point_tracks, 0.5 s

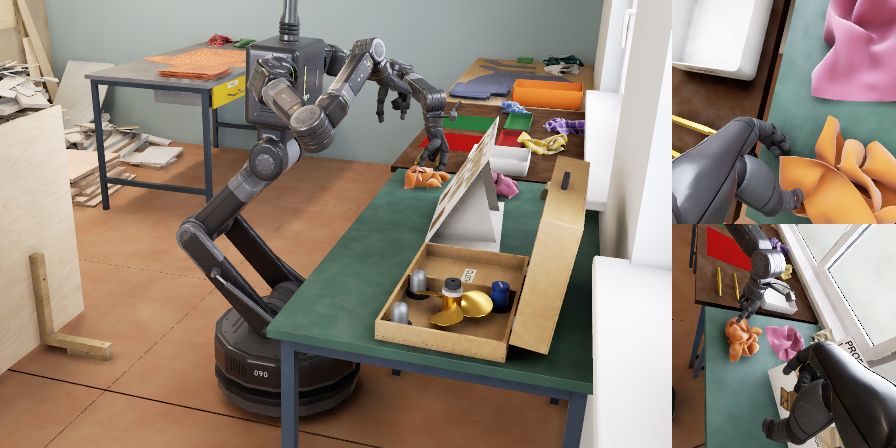R 164 -311 2191, -2 93 36, 83 -18 52, 41, tips 15 8 124, 15 85 126, 6 43 74, -10 40 66, -21 39 60. L 309 -190 2522, -47 88 4, -71 -35 -61, 50, tips 15 -14 125, 24 -79 125, 6 -79 125, -10 -40 66, -21 -39 59. Base. Camera 1556, 2 -93 -36
0: (393.5, 74.1, 2.148)
1: (383.1, 116.8, 2.175)
2: (399.8, 114.5, 2.207)
3: (0.015, 0.008, 0.124)
4: (0.015, 0.085, 0.126)
5: (0.006, 0.043, 0.074)
6: (-0.010, 0.040, 0.066)
7: (-0.021, 0.039, 0.060)
10: (444.4, 134.3, 2.517)
11: (420.7, 162.1, 2.501)
12: (434.0, 170.3, 2.544)
13: (0.015, -0.014, 0.125)
14: (0.024, -0.079, 0.125)
15: (0.006, -0.079, 0.125)
16: (-0.010, -0.040, 0.066)
17: (-0.021, -0.039, 0.059)
base: (0.000, 0.000, 0.000)

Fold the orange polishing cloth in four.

0: (393.7, 74.2, 2.148)
1: (383.1, 116.8, 2.175)
2: (399.9, 114.6, 2.207)
3: (0.014, 0.008, 0.124)
10: (443.0, 134.4, 2.515)
11: (420.8, 163.1, 2.502)
12: (431.3, 169.6, 2.536)
13: (0.015, -0.023, 0.125)
14: (0.024, -0.071, 0.126)
15: (0.006, -0.071, 0.125)
16: (-0.010, -0.040, 0.065)
17: (-0.021, -0.039, 0.060)
